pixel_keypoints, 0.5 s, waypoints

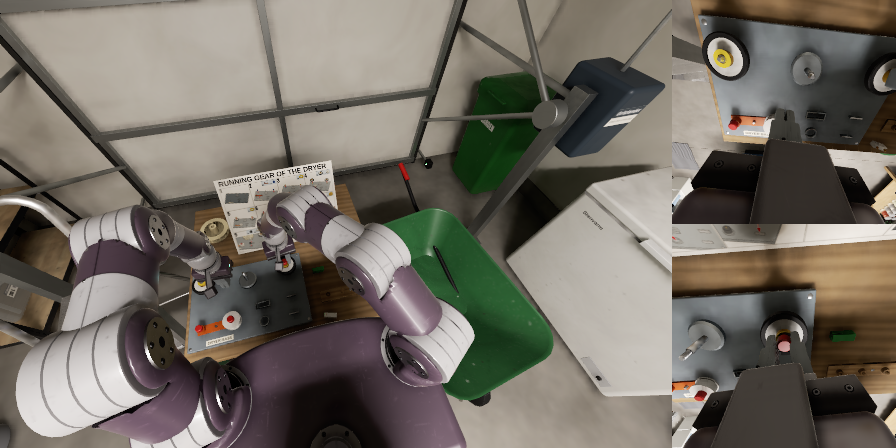R -186 130 907, 0 58 82, 93 -30 22, 20. L -349 184 800, 0 58 82, 99 -13 10, 2. Base. Camera 895, 0 -58 -82

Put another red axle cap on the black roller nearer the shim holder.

R441527501440557499455549503 L374560499395584500385586499 B500500500
